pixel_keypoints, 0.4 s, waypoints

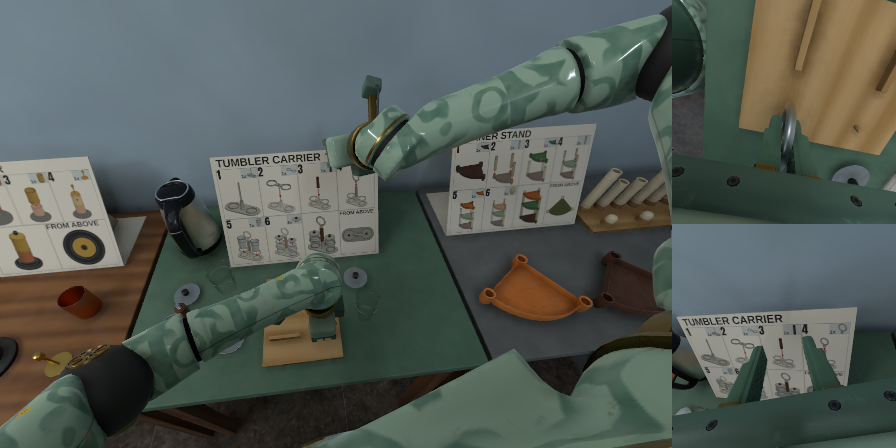R 13 -147 558, -28 -22 93, 94 -25 22, 40. L -29 227 632, 0 64 77, -13 -76 64, 8. Base. Camera 1464, 0 -66 -75

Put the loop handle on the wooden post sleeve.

R528384499 L423571278435614311437628316 B500500500
